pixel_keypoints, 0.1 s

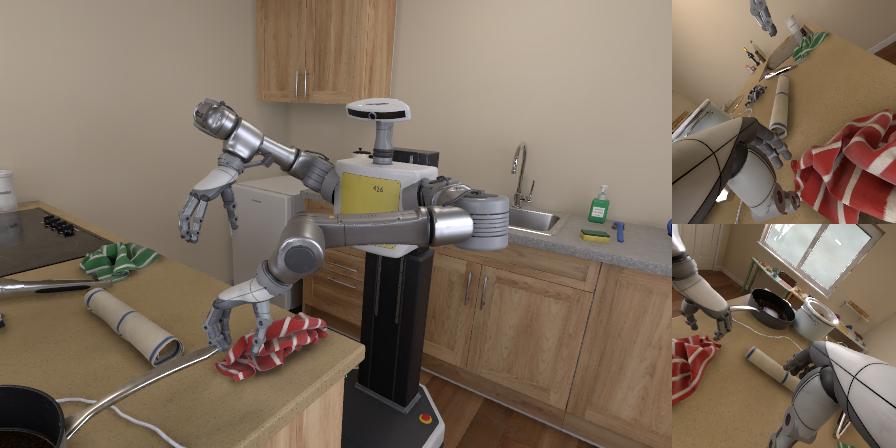R -280 15 925, -4 96 28, -61 20 -77, 104, tips 9 -10 133, 25 112 135, 7 113 135, -11 114 131. L -178 222 738, -10 97 20, 96 15 -23, 43, tips 14 -20 134, 27 -81 136, 7 -76 135, -11 -78 131. Base. Camera 1400, 4 -96 -28

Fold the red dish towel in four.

R377432500t500500500i500500500m500500500r500500500 L408584498423679505387671495t500501500i499498499m500495501r500495500 B500500500
